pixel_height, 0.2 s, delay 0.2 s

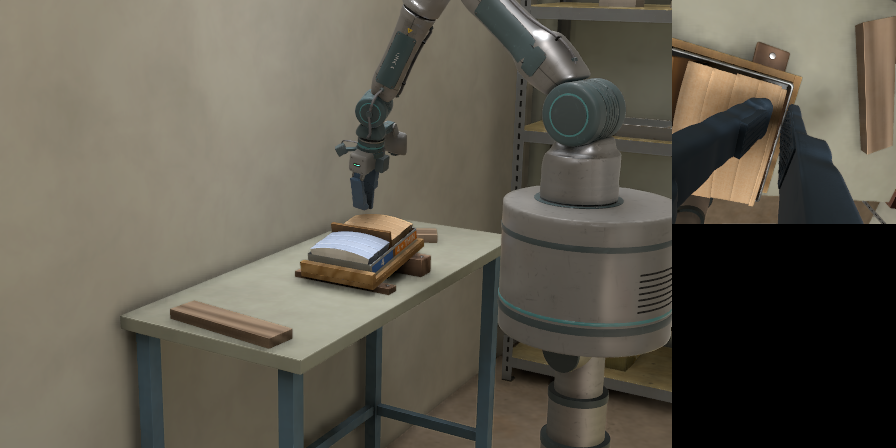R 74 556 2357, -6 97 25, 52 -18 83, 13. Camera 704, 0 25 97, 100 -1 0

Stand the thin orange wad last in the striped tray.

R364196164
